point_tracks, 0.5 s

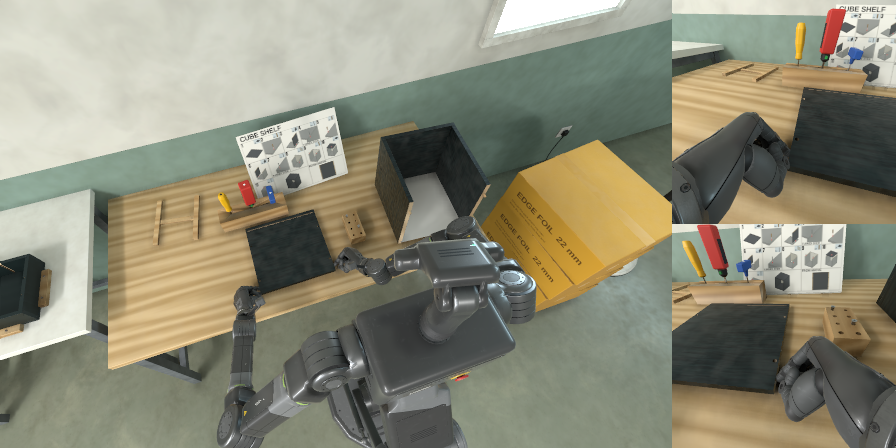R 3 158 1373, -62 45 64, -15 -87 47, 0, tips 21 44 80, 17 50 125, 6 43 74, -10 40 66, -22 39 60. L -291 249 1324, 36 -8 93, 76 61 -24, 0, tips 21 -44 80, 16 -52 126, 6 -43 74, -10 -40 66, -22 -39 60. Base. Camera 2033, -2 -51 -86
0: (356.0, 251.2, 1.296)
1: (336.1, 265.9, 1.368)
2: (335.3, 261.2, 1.378)
3: (0.021, 0.044, 0.080)
4: (0.017, 0.050, 0.125)
5: (0.006, 0.043, 0.074)
6: (-0.010, 0.040, 0.066)
7: (-0.022, 0.039, 0.060)
10: (237.6, 298.2, 1.212)
11: (259.2, 291.1, 1.322)
12: (255.4, 287.6, 1.326)
13: (0.021, -0.044, 0.080)
14: (0.016, -0.052, 0.126)
15: (0.006, -0.043, 0.074)
16: (-0.010, -0.040, 0.066)
17: (-0.022, -0.039, 0.060)
base: (0.000, 0.000, 0.000)

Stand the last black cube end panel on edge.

0: (355.1, 244.6, 1.240)
1: (334.3, 260.6, 1.311)
2: (333.5, 255.7, 1.321)
3: (0.021, 0.044, 0.081)
4: (0.018, 0.044, 0.124)
6: (-0.010, 0.040, 0.067)
7: (-0.022, 0.039, 0.059)
10: (234.9, 291.8, 1.160)
11: (257.8, 284.8, 1.269)
12: (254.0, 281.2, 1.274)
14: (0.020, -0.037, 0.119)
16: (-0.010, -0.041, 0.066)
